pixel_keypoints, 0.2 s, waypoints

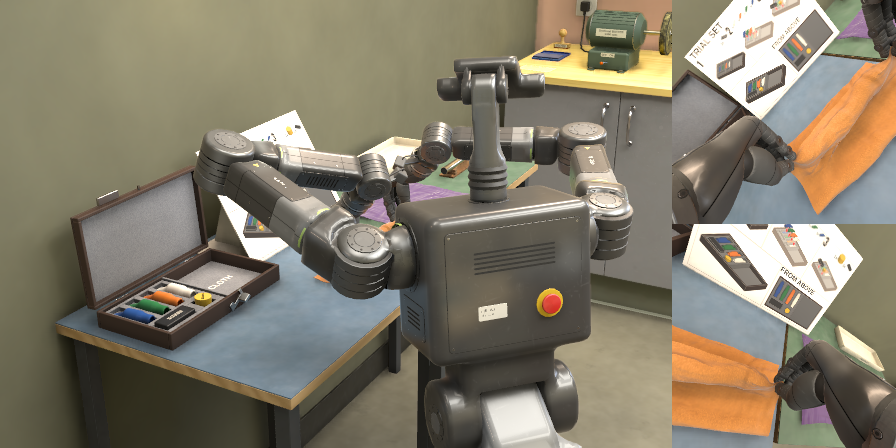R 140 -17 2140, 3 93 37, -70 -25 67, 0, tips 15 41 123, 22 52 126, 4 47 126, -12 47 122, -28 49 109. L 12 60 1954, 3 93 37, 69 25 -68, 0, tips 15 -39 124, 25 -49 125, 5 -44 123, -10 -43 56, -22 -42 51. Base. Camera 862, -2 -93 -37

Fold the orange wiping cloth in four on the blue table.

R544431517547504517541501517t505536478i497476488m501489494r500500500l500500500 L486482519491562519485558519t506460476i491521489m499514489r500500500l501500500 B500500500
